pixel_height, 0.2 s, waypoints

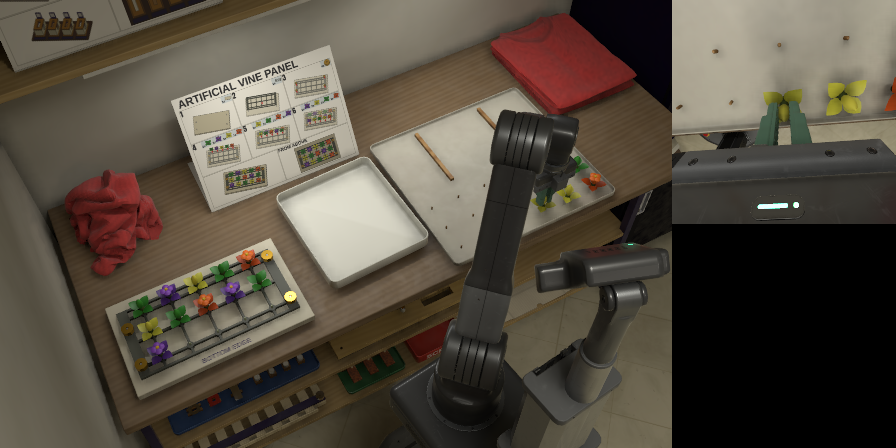R 430 1466 1195, 0 100 0, 89 0 45, 12. Base. Camera 1520, -4 79 61, 100 5 0

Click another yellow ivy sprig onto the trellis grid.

R539193080500500500488 B500500500
